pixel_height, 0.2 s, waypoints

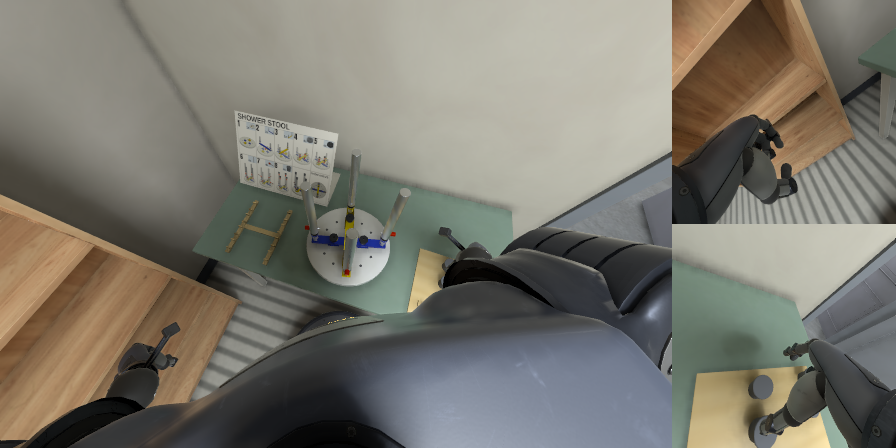R 417 721 246, 0 100 -1, 82 1 57, 96, tips 15 -12 123, 24 105 124, 6 106 125, -10 40 66, -21 39 59. L -456 688 -27, 0 100 0, 94 0 -34, 14, tips 17 -27 106, 17 -67 108, 6 -44 74, -10 -40 66, -21 -39 60. Base. Head -20 62. Camera 821, 0 88 47, 100 0 0

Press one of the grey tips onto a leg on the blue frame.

R449263044500500500464t500522502i500479501m500477500r500500499l500500499 L163354133500500500499t499500500i500500500m500500499r500500499l500500499 B500500501 E501500
